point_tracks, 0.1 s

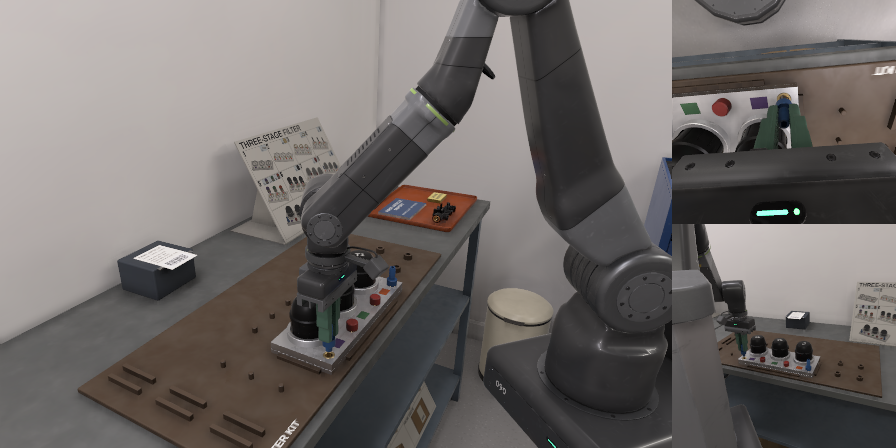R -12 176 785, 0 92 38, -49 34 -81, 12. Base. Camera 543, 0 -92 -38
0: (327.1, 265.1, 0.739)
1: (332.4, 325.0, 0.797)
2: (322.8, 334.9, 0.772)
base: (0.000, 0.000, 0.000)

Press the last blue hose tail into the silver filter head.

0: (327.0, 269.1, 0.742)
1: (330.5, 330.2, 0.796)
2: (324.5, 336.5, 0.780)
